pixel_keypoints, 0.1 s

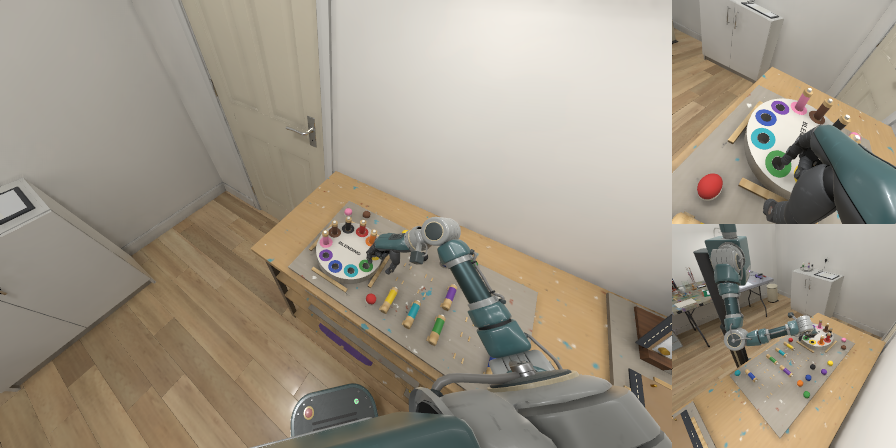R 134 127 702, -15 77 63, -82 -45 36, 29, tips 15 16 125, 15 77 125, 6 44 74, -10 41 66, -21 40 59. Base. Camera 715, 0 -63 -78

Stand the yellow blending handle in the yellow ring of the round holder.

R571527527564582491546567496m500500500r500500500l499500499 B500500500
